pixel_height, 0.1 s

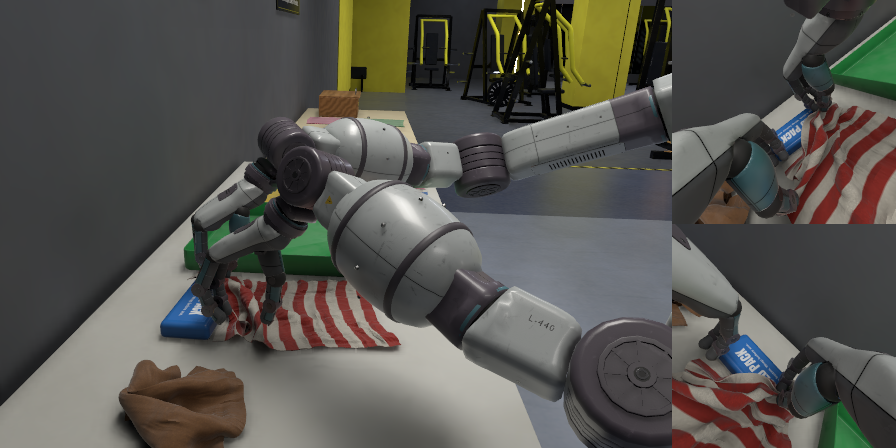R -193 412 953, -1 100 3, -98 0 -20, 0, tips 23 57 152, 31 74 154, 6 56 152. L -131 412 803, 0 100 1, 98 0 -20, 50, tips 22 -23 153, 30 -93 155, 6 -93 154. Base. Camera 465, 1 32 95, 100 -2 0

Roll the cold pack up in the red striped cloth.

R222270053t502524489i499482493m501496497 L245310048500499500501t500500500i500500500m500500500 B500500500
